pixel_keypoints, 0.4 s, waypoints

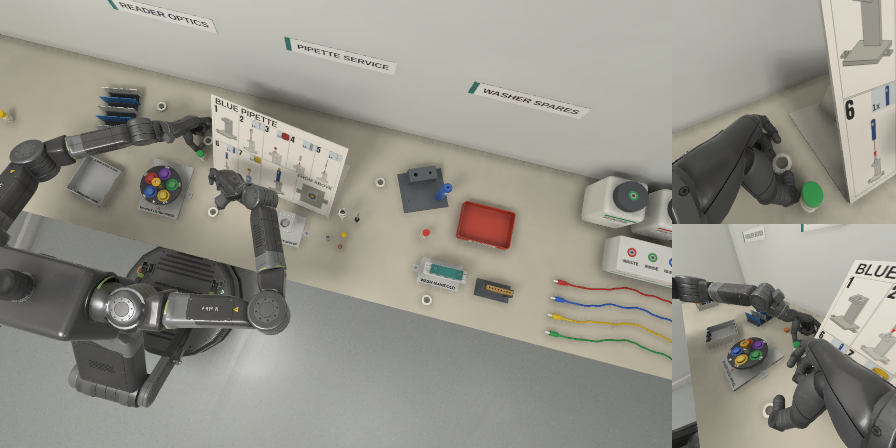R -369 -92 1252, -63 35 69, -34 -93 17, 29, tips 16 16 107, 16 77 107, 6 44 74, -10 40 66, -21 39 60. L -429 -283 1408, 47 40 79, -48 86 -15, 28, tips 16 -17 106, 16 -77 108, 6 -44 74, -10 -40 66, -21 -40 59. Base. Camera 1357, 0 -18 -98

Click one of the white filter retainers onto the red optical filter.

R395427500379466499375440500t500500500i500501501m500500500l500500500 L346343503370382504376367503t501495500i500505500m500500500r500500500l500500500 B500500500
